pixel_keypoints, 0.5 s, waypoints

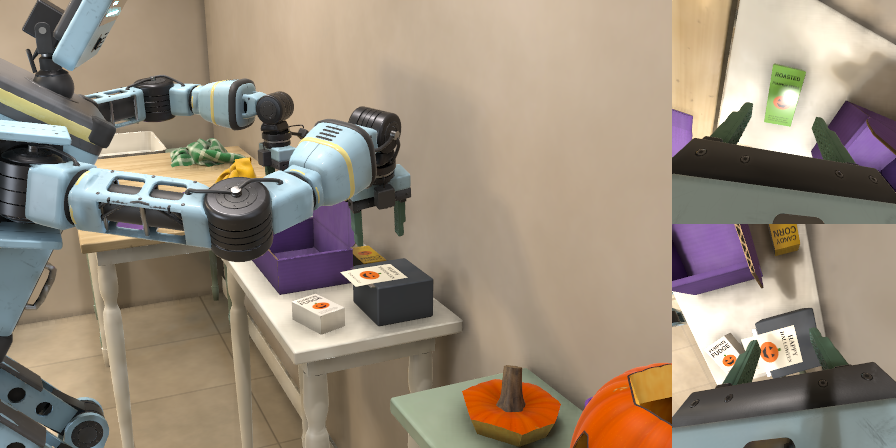R 79 17 1391, 7 85 53, 94 -24 26, 69. L -134 -70 1821, 3 95 31, 49 25 -83, 84. Base. Camera 584, -2 -95 -30

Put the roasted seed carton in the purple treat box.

R539427500 L442429514454509514435493513 B500500500
